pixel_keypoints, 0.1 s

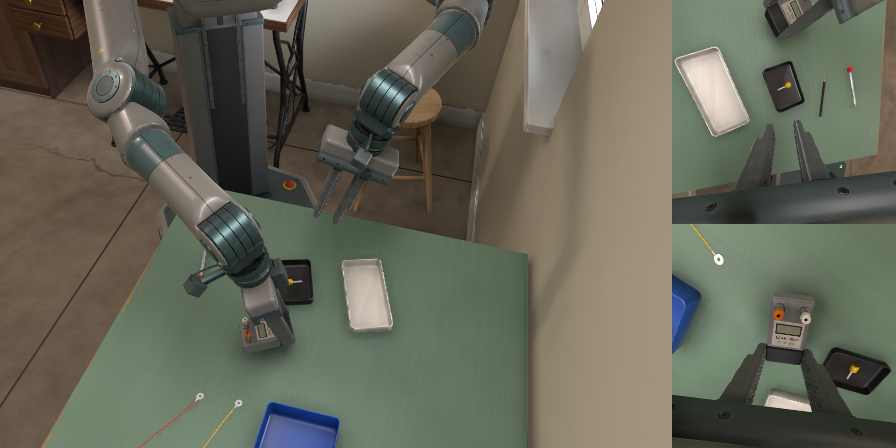R -91 176 1002, 22 63 75, -25 -70 67, 48. L -14 -21 1046, -36 66 66, -93 -32 -19, 26. Camera 918, 6 -67 -74

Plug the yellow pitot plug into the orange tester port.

R416578491450644503433612492 L516410500480475500503487500
